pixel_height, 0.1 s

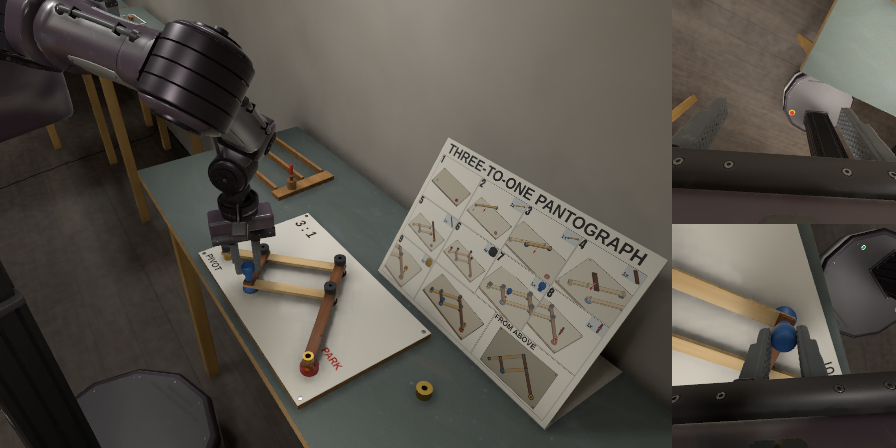R -172 630 722, 0 100 -1, -96 0 -27, 24. L -565 350 1271, 0 100 0, 79 0 -61, 110. Base. Camera 704, -1 60 80, 100 1 0

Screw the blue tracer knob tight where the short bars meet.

R247264074500554500495 L103028355 B500500500
